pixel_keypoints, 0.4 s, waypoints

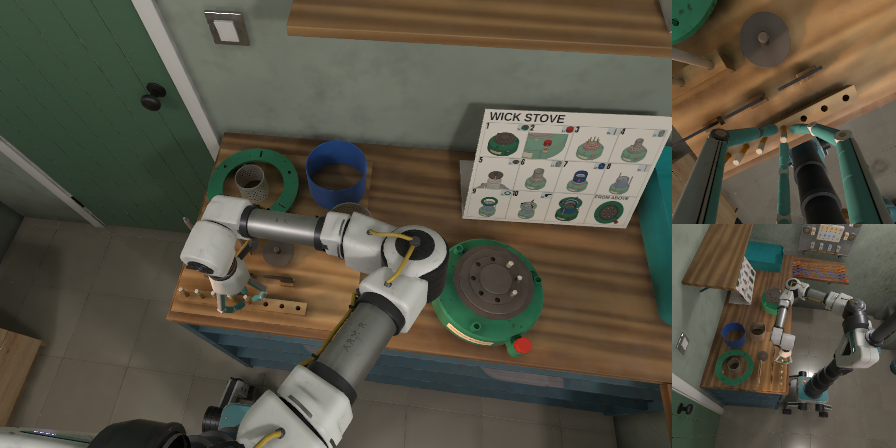R -212 175 1004, 4 45 89, 42 80 -42, 22, tips 0 -17 199, 15 9 200, -15 9 200. Base. Camera 1893, -4 -45 -89

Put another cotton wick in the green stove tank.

R397584500409602496412615504t500509500i492496499m507496499 B500500500
